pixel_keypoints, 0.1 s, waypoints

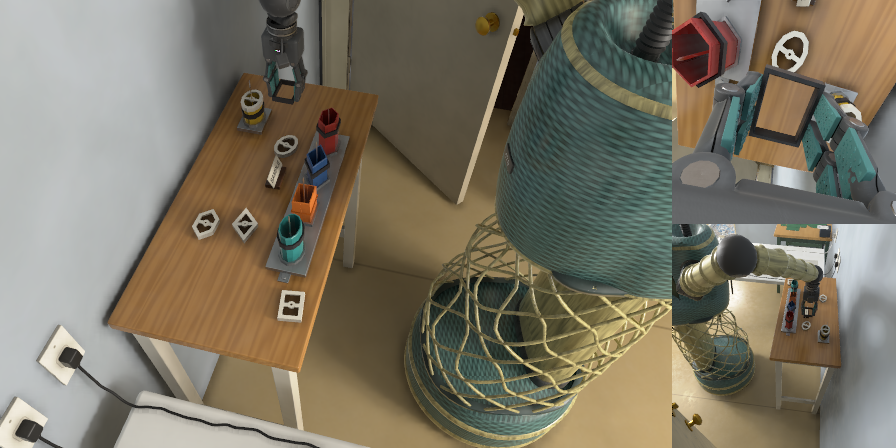R -116 -320 1235, -2 59 81, -97 -20 13, 49. Base. Camera 1811, 1 -60 -80

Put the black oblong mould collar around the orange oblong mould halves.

R452270448469341452443333452 B500500500
